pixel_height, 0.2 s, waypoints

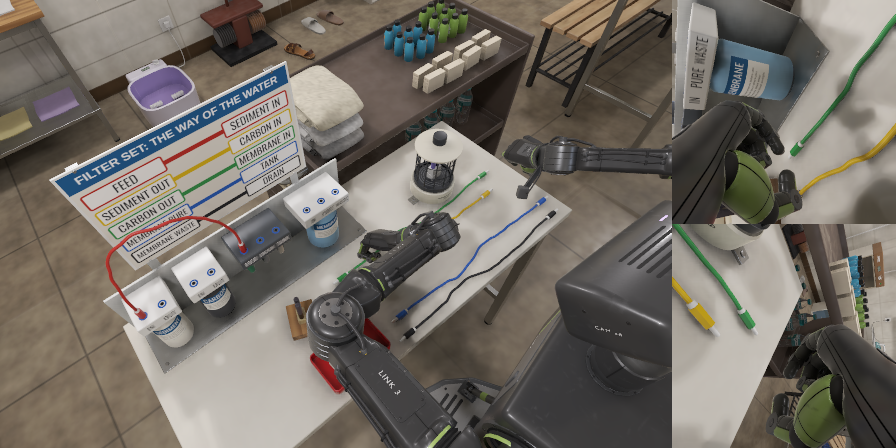R 439 874 775, 39 87 32, -64 0 77, 8, tips 17 31 107, 18 64 108, 7 43 74, -10 40 66, -22 39 59. L 24 878 488, -38 87 -32, 65 0 -76, 8, tips 17 -30 106, 18 -64 108, 6 -43 74, -10 -40 66, -21 -39 60. Base. Camera 947, -6 82 57, 100 7 0

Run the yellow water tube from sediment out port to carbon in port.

R520167072500500500501t500500500i499500500m500500500r500500500l500500500 L372266069500500500501t500500500i500500500m500500500r500500500l500500500 B500503500
